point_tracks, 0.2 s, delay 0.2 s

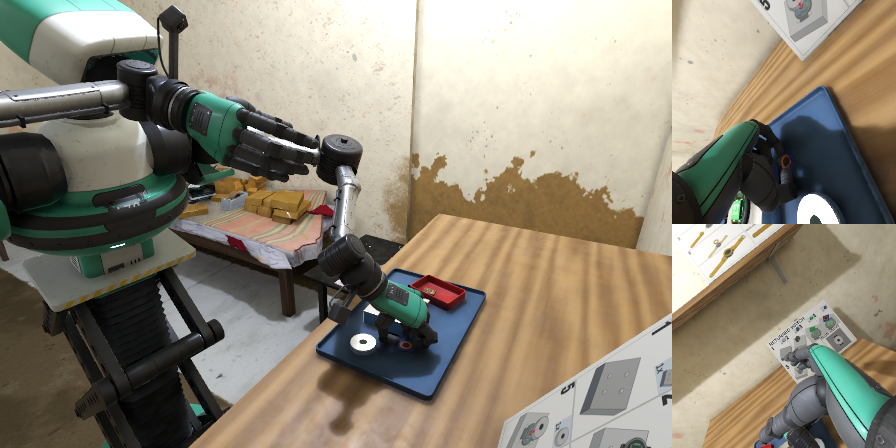R -54 -116 538, 88 17 44, 34 42 -84, 96, tips 15 -12 123, 21 106 124, 4 106 125, -13 107 122, -28 104 102. L 129 223 744, 12 80 59, -96 -6 28, 11, tips 17 -28 106, 17 -65 108, 6 -44 68, -10 -40 60, -22 -40 55. Base. Camera 502, -3 -92 -39
0: (201.4, 109.2, 0.486)
1: (284.1, 126.1, 0.587)
2: (306.4, 146.7, 0.489)
3: (0.015, -0.012, 0.123)
4: (0.021, 0.106, 0.124)
5: (0.004, 0.106, 0.125)
6: (-0.013, 0.107, 0.122)
7: (-0.028, 0.104, 0.102)
10: (403.9, 299.4, 0.673)
11: (397.0, 343.1, 0.748)
12: (414.0, 345.5, 0.739)
13: (0.017, -0.028, 0.106)
14: (0.017, -0.065, 0.108)
15: (0.006, -0.044, 0.068)
16: (-0.010, -0.040, 0.060)
17: (-0.022, -0.040, 0.055)
base: (0.000, 0.000, 0.000)

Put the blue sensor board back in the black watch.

0: (201.8, 109.4, 0.485)
1: (284.4, 126.3, 0.587)
2: (306.8, 146.9, 0.489)
10: (404.1, 296.3, 0.671)
11: (398.0, 340.6, 0.745)
12: (413.3, 342.7, 0.737)
13: (0.017, -0.029, 0.105)
14: (0.018, -0.060, 0.107)
15: (0.006, -0.044, 0.067)
16: (-0.010, -0.042, 0.059)
17: (-0.021, -0.040, 0.054)
